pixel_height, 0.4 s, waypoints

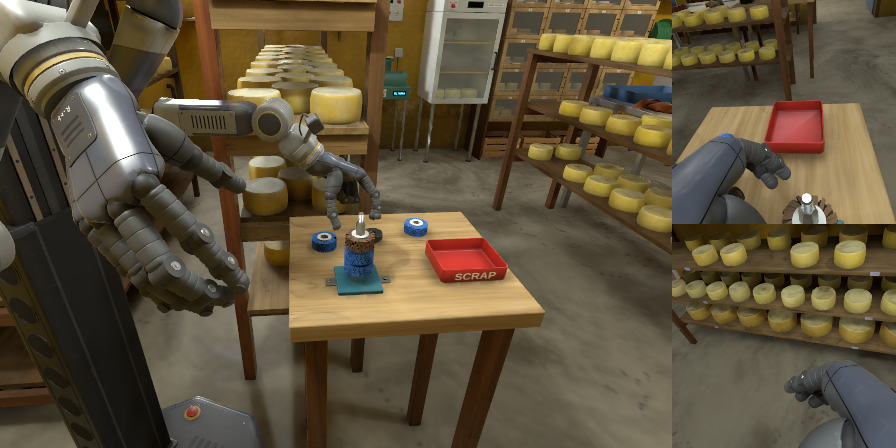R -81 152 270, 63 73 28, 16 24 -96, 96, tips 15 -12 123, 21 106 124, 4 106 125, -13 107 122, -28 104 102. L 44 346 657, 23 88 -41, -87 0 -50, 71, tips 16 -4 124, 24 -90 126, 6 -90 125, -10 -40 66, -21 -39 60. Base. Camera 485, 1 48 88, 100 -2 0

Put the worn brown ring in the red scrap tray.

R230226333500500500500 L358234109500501500484t499491500i500509500m500510500l499500500 B500500500
